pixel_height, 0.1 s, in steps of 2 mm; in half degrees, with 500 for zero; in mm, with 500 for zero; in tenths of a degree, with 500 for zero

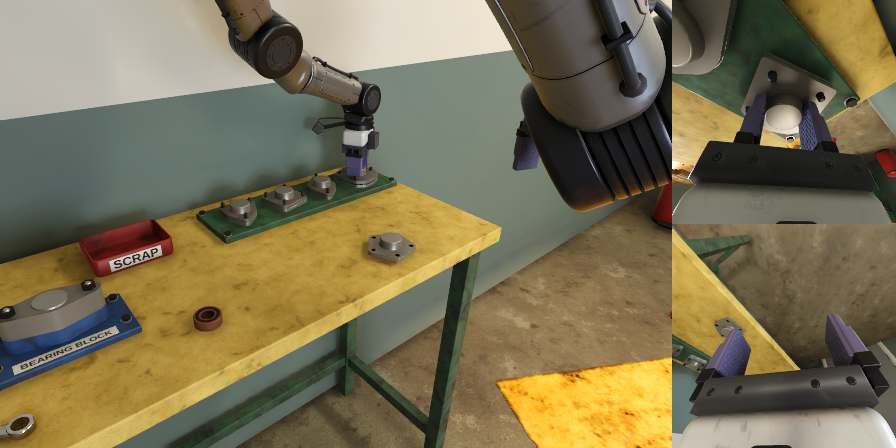R 306 242 611, 0 100 0, 34 0 -94, 94. L 61 426 1095, 0 100 0, 33 0 94, 43. Base. Camera 1323, 1 47 88, 100 -2 0

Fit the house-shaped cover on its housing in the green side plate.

R550173540 L356167447500500500488 B500500500
